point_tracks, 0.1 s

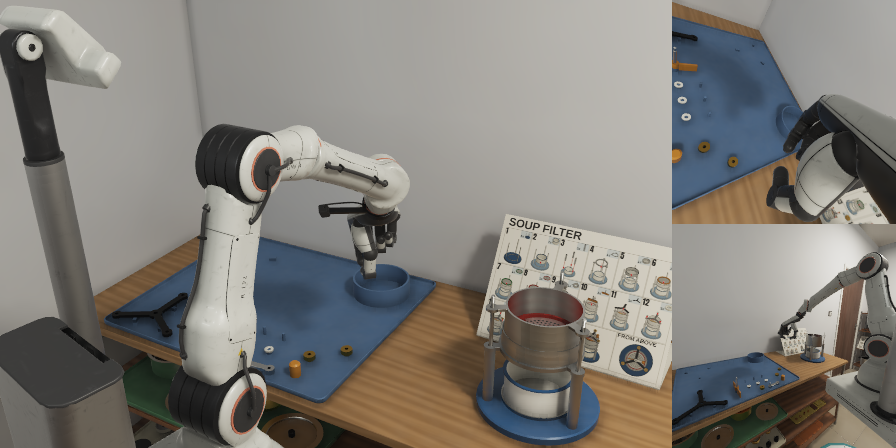R 63 102 1635, 6 91 41, -13 -40 91, 13, tips 24 42 154, 25 91 156, 9 62 105, -14 57 94, -30 56 85. Base. Camera 1036, -4 -90 -42
0: (361.7, 219.6, 1.586)
1: (365.3, 273.5, 1.620)
2: (362.8, 266.6, 1.650)
3: (0.024, 0.042, 0.154)
4: (0.025, 0.091, 0.156)
5: (0.009, 0.062, 0.105)
6: (-0.014, 0.057, 0.094)
7: (-0.030, 0.056, 0.085)
base: (0.000, 0.000, 0.000)

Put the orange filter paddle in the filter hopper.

0: (335.7, 224.3, 1.614)
1: (340.2, 277.1, 1.649)
2: (336.3, 270.3, 1.679)
3: (0.024, 0.041, 0.154)
4: (0.024, 0.091, 0.156)
5: (0.009, 0.062, 0.106)
6: (-0.014, 0.058, 0.094)
